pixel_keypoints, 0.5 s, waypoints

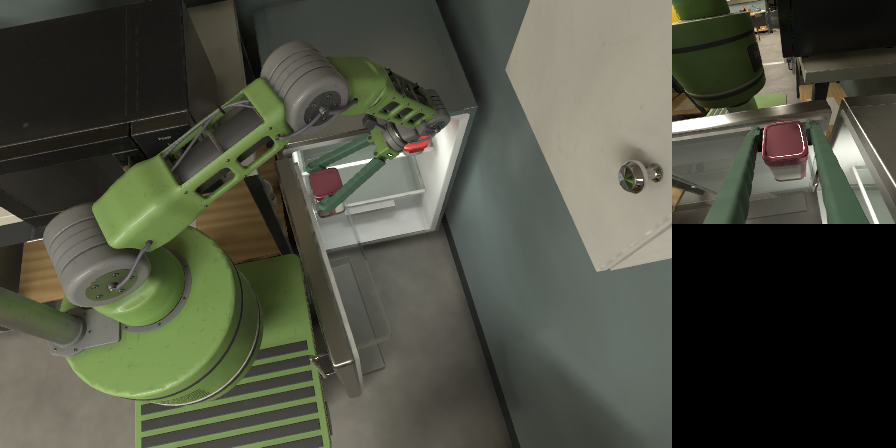R -39 -93 1164, -75 46 48, -27 -87 42, 88. Camera 1347, -7 -42 -91

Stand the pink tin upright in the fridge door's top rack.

R520415524489473528480434518
